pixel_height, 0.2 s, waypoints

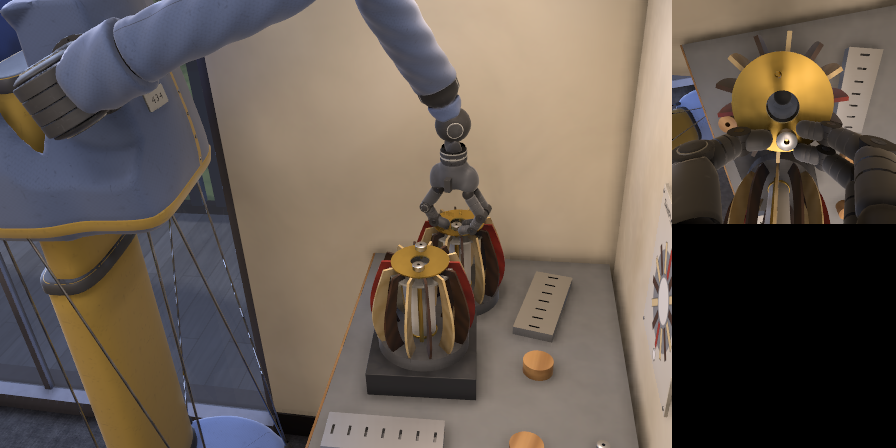R 197 855 1390, 1 100 0, 89 -1 -45, 25, tips 0 -25 158, 15 23 160, -15 22 160. Base. Camera 1071, -5 51 86, 100 10 0

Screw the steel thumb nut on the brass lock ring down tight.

R454228215500500500499t500500500i500500500m500499500 B500500500
